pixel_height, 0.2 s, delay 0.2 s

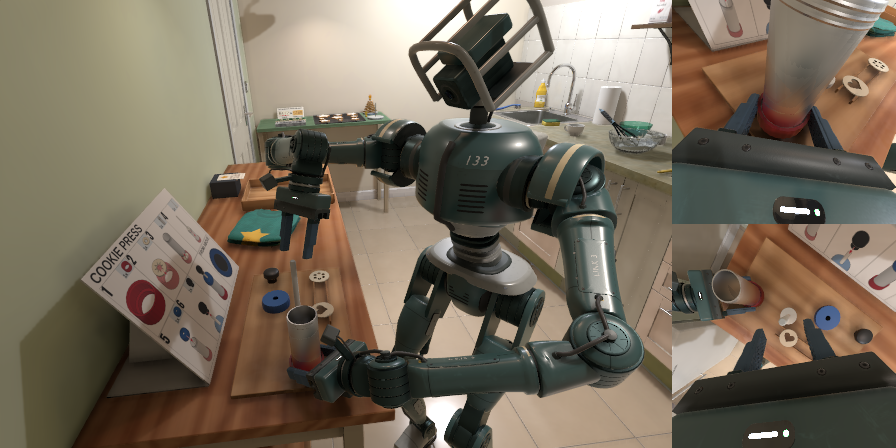R -101 376 662, -19 94 -28, -80 2 60, 53. L -81 552 530, -67 42 61, 68 1 73, 67. Base. Camera 582, -2 44 90, 100 5 0

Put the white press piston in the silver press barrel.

R293265172500500501487 L308360030500500500490 B500500500
